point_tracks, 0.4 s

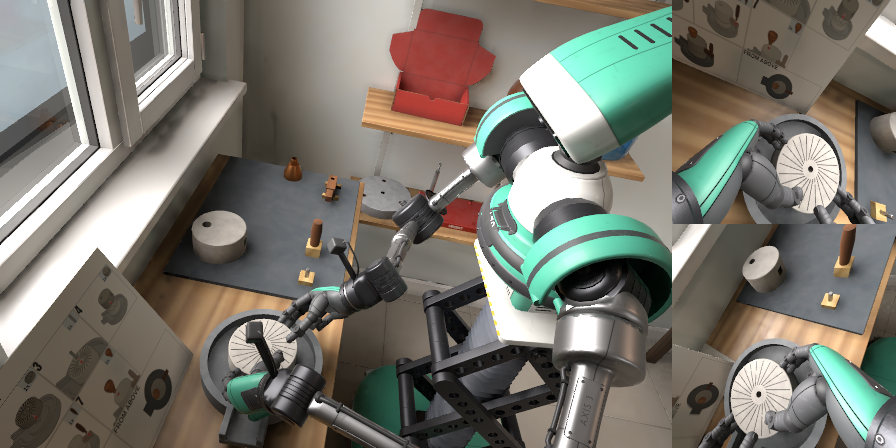R -90 202 900, -74 66 -9, -23 -13 97, 66, tips 15 6 124, 25 88 125, 7 88 125, -10 40 66, -22 39 60. L -139 254 830, 5 -8 100, 87 -49 -8, 66, tips 15 -6 124, 24 -88 125, 6 -88 125, -10 -40 66, -21 -39 59. Base. Camera 849, 14 -75 -64
0: (334.7, 285.8, 0.911)
1: (291.7, 335.7, 0.858)
2: (285.8, 320.4, 0.942)
3: (0.015, 0.006, 0.124)
4: (0.025, 0.088, 0.125)
5: (0.007, 0.088, 0.125)
6: (-0.010, 0.040, 0.066)
7: (-0.022, 0.039, 0.060)
10: (240.3, 395.6, 0.710)
11: (277.8, 354.1, 0.827)
12: (236.4, 376.7, 0.833)
13: (0.015, -0.006, 0.124)
14: (0.024, -0.088, 0.125)
15: (0.006, -0.088, 0.125)
16: (-0.010, -0.040, 0.066)
17: (-0.021, -0.039, 0.059)
base: (0.000, 0.000, 0.000)

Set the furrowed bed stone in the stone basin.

0: (335.3, 288.6, 0.910)
1: (291.3, 336.8, 0.864)
2: (286.5, 324.5, 0.932)
4: (0.023, 0.081, 0.126)
5: (0.007, 0.081, 0.125)
7: (-0.021, 0.038, 0.060)
10: (239.9, 393.6, 0.716)
11: (277.2, 353.3, 0.832)
12: (238.2, 373.8, 0.839)
14: (0.024, -0.082, 0.125)
15: (0.007, -0.083, 0.126)
17: (-0.021, -0.039, 0.060)
